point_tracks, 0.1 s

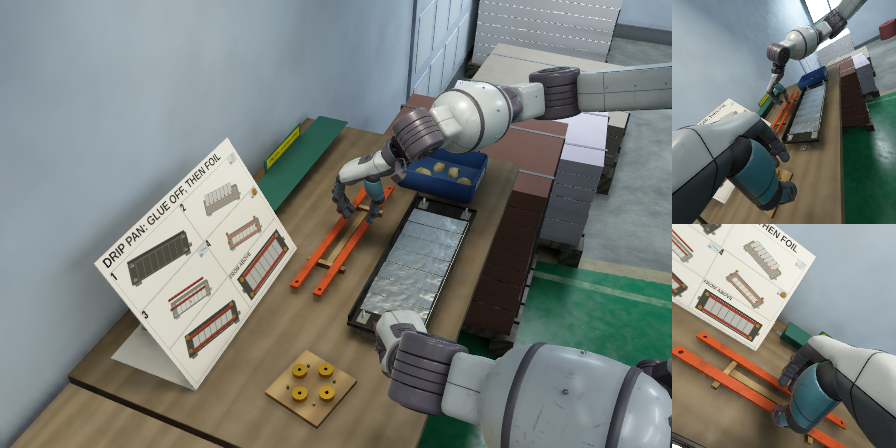R 51 -26 1411, 1 77 64, -90 -27 33, 32, tips 21 32 153, 30 84 154, 6 84 154. L 99 229 978, -3 65 76, 20 75 -64, 34, tips 21 -31 153, 30 -85 155, 6 -85 154. Base. Camera 962, 0 -77 -64
0: (358.4, 167.6, 1.334)
1: (368.3, 214.7, 1.402)
2: (347.1, 208.6, 1.419)
3: (0.021, 0.032, 0.153)
4: (0.030, 0.084, 0.154)
5: (0.006, 0.084, 0.154)
10: (407.4, 329.2, 0.887)
11: (403.1, 385.3, 0.961)
12: (394.1, 354.3, 0.995)
13: (0.021, -0.031, 0.153)
14: (0.030, -0.085, 0.155)
15: (0.006, -0.085, 0.154)
base: (0.000, 0.000, 0.000)

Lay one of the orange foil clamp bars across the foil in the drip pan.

0: (357.4, 175.2, 1.345)
1: (367.1, 221.5, 1.413)
2: (346.2, 215.4, 1.431)
10: (407.6, 329.3, 0.887)
11: (403.2, 385.4, 0.961)
12: (394.2, 354.4, 0.995)
13: (0.022, -0.031, 0.153)
